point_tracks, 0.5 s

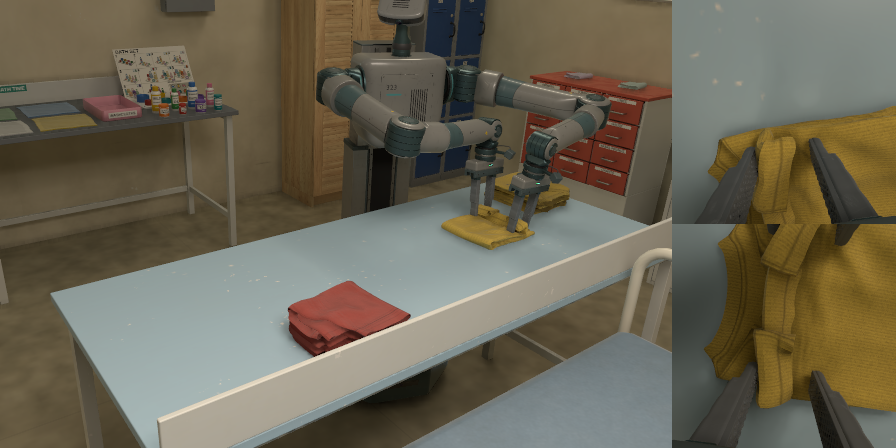R 462 -44 2029, -1 95 30, -80 17 -57, 52. L 549 7 1918, -14 89 44, -81 15 -57, 52. Base. Camera 779, 3 -92 -39
0: (483.0, 172.5, 1.993)
1: (487.4, 207.6, 2.050)
2: (472.1, 211.1, 2.009)
10: (527.7, 189.0, 1.866)
11: (509.3, 227.2, 1.898)
12: (524.6, 223.5, 1.939)
base: (0.000, 0.000, 0.000)

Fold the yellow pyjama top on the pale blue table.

0: (485.6, 171.7, 2.000)
1: (491.2, 205.9, 2.059)
2: (475.9, 210.3, 2.019)
10: (530.0, 188.0, 1.872)
11: (513.0, 226.4, 1.908)
12: (528.4, 221.4, 1.948)
